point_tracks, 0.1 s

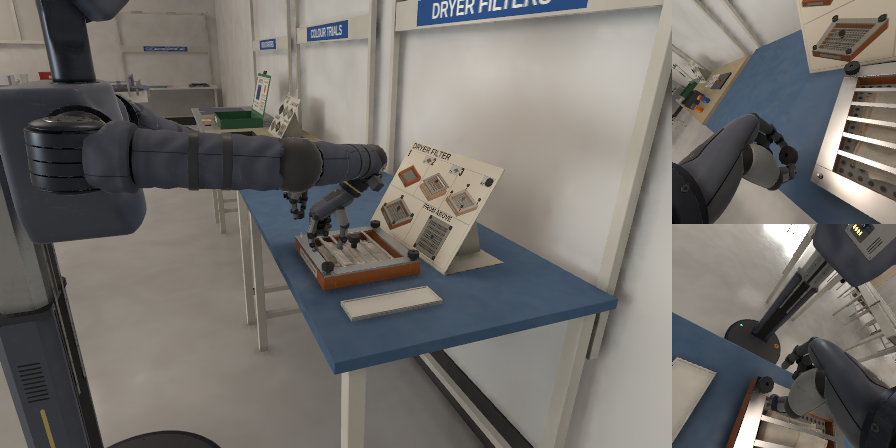R -20 50 1042, -1 93 36, -98 7 -20, 27, tips 14 17 124, 15 76 125, 6 43 74, -10 41 65, -22 39 60. L -107 -33 1282, 0 93 36, -34 34 -88, 14, tips 15 -27 124, 15 -67 125, 6 -45 63, -10 -43 56, -22 -41 52. Base. Camera 1388, 0 -93 -36
0: (326.3, 195.4, 1.000)
1: (336.2, 243.6, 1.047)
2: (316.4, 245.2, 1.038)
3: (0.014, 0.017, 0.124)
4: (0.015, 0.076, 0.125)
5: (0.006, 0.043, 0.074)
6: (-0.010, 0.041, 0.065)
7: (-0.022, 0.039, 0.060)
10: (296.5, 171.0, 1.239)
11: (295.5, 213.6, 1.267)
12: (300.4, 209.9, 1.297)
13: (0.015, -0.027, 0.124)
14: (0.015, -0.067, 0.125)
15: (0.006, -0.045, 0.063)
16: (-0.010, -0.043, 0.056)
17: (-0.022, -0.041, 0.052)
base: (0.000, 0.000, 0.000)

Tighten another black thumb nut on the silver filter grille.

0: (326.3, 197.7, 1.001)
1: (336.3, 245.8, 1.048)
2: (316.5, 247.4, 1.039)
7: (-0.021, 0.039, 0.060)
10: (297.9, 172.2, 1.224)
11: (298.2, 214.5, 1.258)
12: (299.7, 212.1, 1.276)
13: (0.015, -0.035, 0.122)
14: (0.017, -0.059, 0.123)
15: (0.006, -0.045, 0.064)
16: (-0.010, -0.043, 0.057)
